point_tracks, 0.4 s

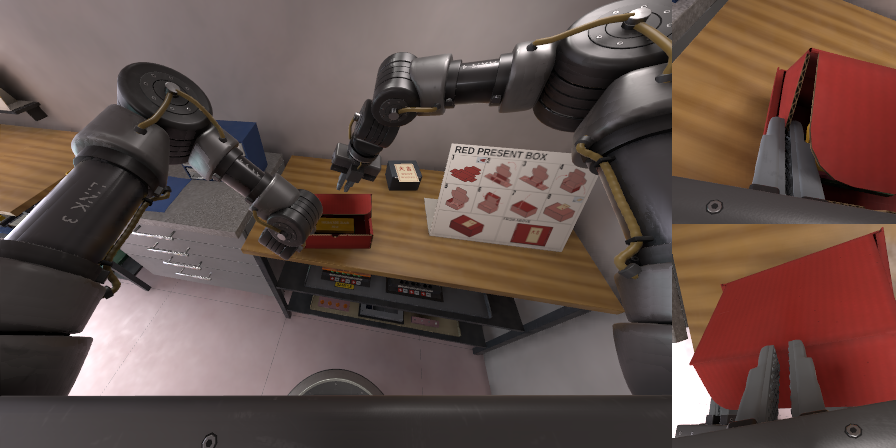R 20 -104 613, -28 43 86, 95 22 20, 10. L -107 -26 663, 1 -25 97, 100 0 -1, 2. Base. Head 0 50. Camera 624, 0 -64 -77
0: (358.9, 154.7, 0.511)
1: (337.2, 183.6, 0.610)
2: (347.6, 186.4, 0.617)
10: (290.5, 224.8, 0.547)
11: (302.5, 214.3, 0.663)
12: (295.1, 214.2, 0.663)
base: (0.000, 0.000, 0.000)
head: (-0.001, 0.872)

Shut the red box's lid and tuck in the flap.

0: (359.6, 161.7, 0.522)
1: (338.3, 188.8, 0.622)
2: (347.7, 191.4, 0.628)
10: (290.8, 224.7, 0.547)
11: (305.8, 214.2, 0.663)
12: (292.3, 214.1, 0.663)
